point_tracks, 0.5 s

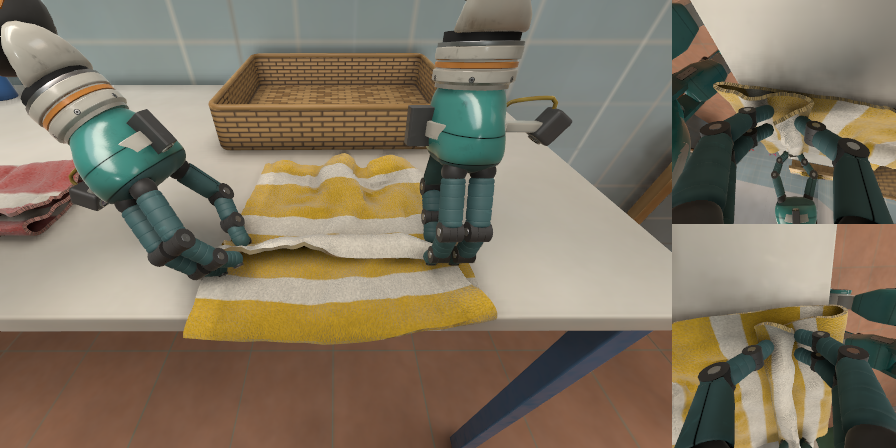R 107 17 300, 1 86 51, 0 51 -86, 22, tips 0 -20 145, 12 19 147, -12 19 146. L -109 23 292, 58 71 39, 11 -55 83, 22, tips 0 20 146, 12 -19 147, -12 -19 147. Base. Head 0 42. Camera 248, 0 -74 -67
0: (461.9, 120.3, 0.239)
1: (431.1, 228.9, 0.318)
2: (443.6, 251.3, 0.282)
3: (0.000, -0.020, 0.145)
4: (0.012, 0.019, 0.147)
5: (-0.012, 0.019, 0.146)
10: (126.7, 150.5, 0.245)
11: (236.4, 233.9, 0.310)
12: (219.1, 259.2, 0.275)
13: (0.000, 0.020, 0.146)
14: (0.012, -0.019, 0.147)
15: (-0.012, -0.019, 0.147)
base: (0.000, 0.000, 0.000)
head: (0.000, 0.735)

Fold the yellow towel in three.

0: (461.5, 121.5, 0.239)
1: (428.9, 225.9, 0.325)
2: (446.0, 256.8, 0.276)
3: (0.000, -0.029, 0.145)
4: (0.012, 0.026, 0.147)
5: (-0.012, 0.027, 0.146)
10: (126.8, 150.5, 0.245)
11: (239.0, 230.3, 0.316)
12: (215.8, 264.0, 0.269)
13: (0.000, 0.027, 0.146)
14: (0.012, -0.026, 0.147)
15: (-0.012, -0.026, 0.147)
